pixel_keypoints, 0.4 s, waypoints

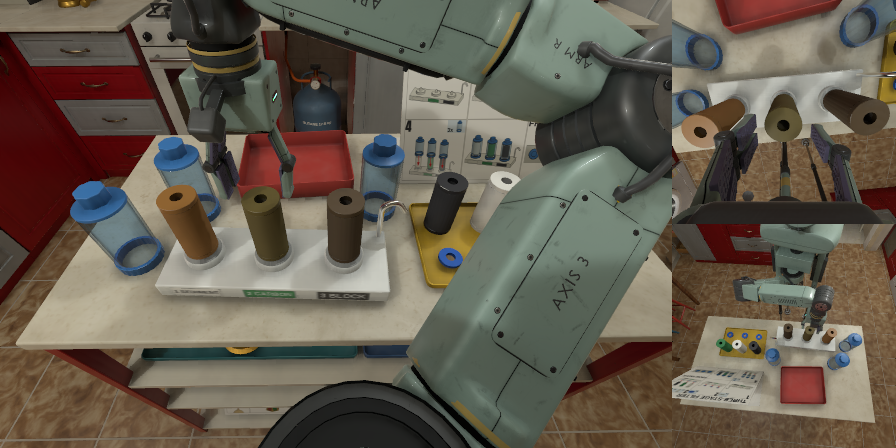R -105 -56 414, 0 67 75, 99 9 -8, 68. Base. Head 13 48. Camera 472, 0 -67 -74

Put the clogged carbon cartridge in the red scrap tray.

R409362599398468578457476580 E499500
